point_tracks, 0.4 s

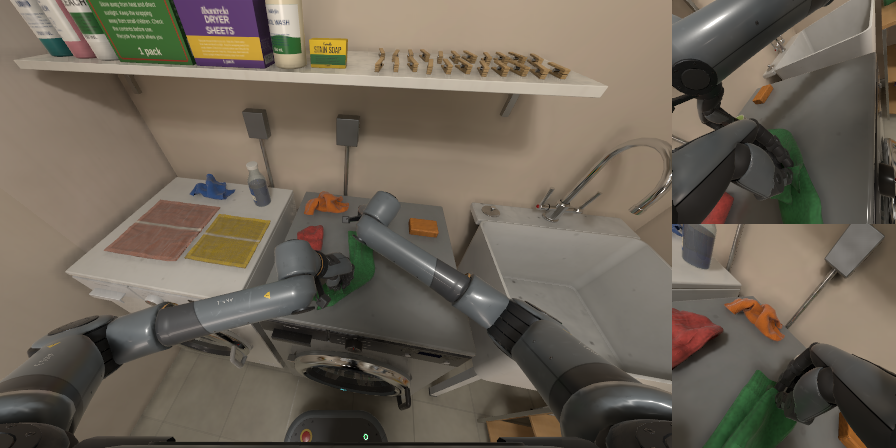R 92 22 760, -1 69 72, -2 -72 69, 0, tips 17 44 121, 24 57 124, 6 56 124, -13 52 121. L 8 169 617, -1 70 71, -77 45 -45, 0, tips 17 -44 121, 24 -57 124, 6 -56 123, -13 -53 121. Base. Head 0 46. Camera 1478, 0 -70 -72
0: (366.2, 202.5, 0.673)
1: (362.6, 231.6, 0.753)
2: (361.9, 227.2, 0.766)
3: (0.017, 0.044, 0.121)
4: (0.024, 0.057, 0.124)
5: (0.006, 0.056, 0.124)
6: (-0.013, 0.052, 0.121)
10: (338.9, 258.8, 0.531)
11: (335.3, 286.5, 0.613)
12: (340.8, 282.3, 0.622)
13: (0.017, -0.044, 0.121)
14: (0.024, -0.057, 0.124)
15: (0.006, -0.056, 0.123)
16: (-0.013, -0.053, 0.121)
base: (0.000, 0.000, 0.000)
head: (0.001, 0.799)

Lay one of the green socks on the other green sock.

0: (362.4, 205.7, 0.685)
1: (359.2, 234.0, 0.765)
2: (358.6, 229.6, 0.779)
3: (0.018, 0.055, 0.117)
4: (0.023, 0.048, 0.121)
5: (0.006, 0.053, 0.122)
6: (-0.013, 0.053, 0.121)
10: (334.6, 261.3, 0.541)
11: (331.7, 288.2, 0.623)
12: (337.2, 284.0, 0.632)
13: (0.019, -0.055, 0.116)
14: (0.023, -0.048, 0.121)
15: (0.006, -0.054, 0.122)
